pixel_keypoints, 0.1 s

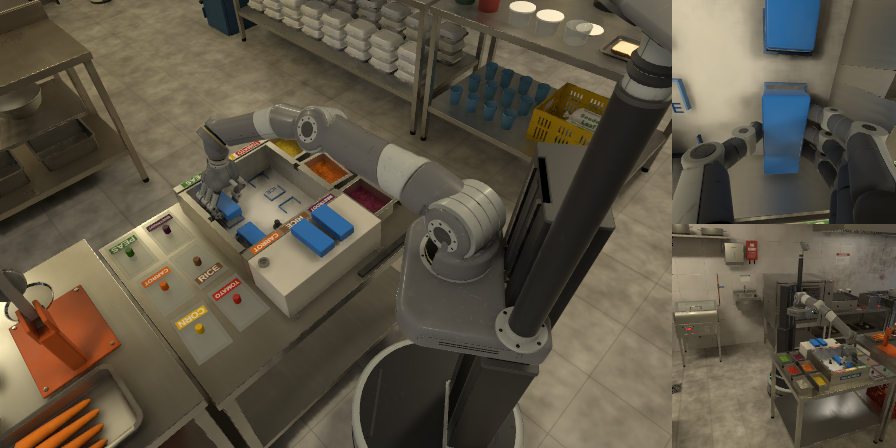R -364 -68 1498, -8 66 75, -73 47 -50, 50, tips 0 -38 176, 30 35 178, 0 35 178, -30 35 178. Base. Camera 1929, -5 -66 -75

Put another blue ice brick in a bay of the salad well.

R385429501396464499382475504t500518495i500491498m500491498r500491498 B500500500
